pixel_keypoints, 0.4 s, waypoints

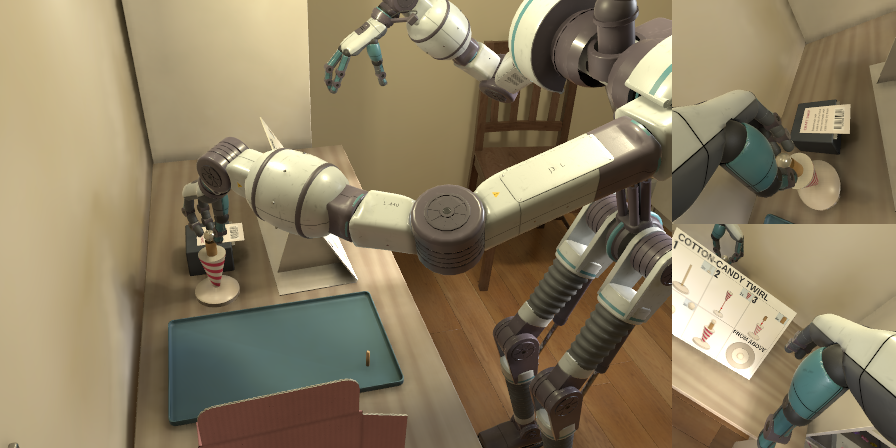R 60 -382 1697, 0 82 57, -96 17 -24, 119, tips 21 -14 152, 30 130 154, 6 130 155. L -278 16 1384, 0 82 57, 73 39 -56, 27, tips 21 -33 153, 34 -77 154, 9 -83 155. Base. Camera 1759, 0 -82 -57

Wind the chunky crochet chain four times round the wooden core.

Rt500500500i499500500m500498500 L368440500383516498367502502t500503500i500490500m500497500 B499500500
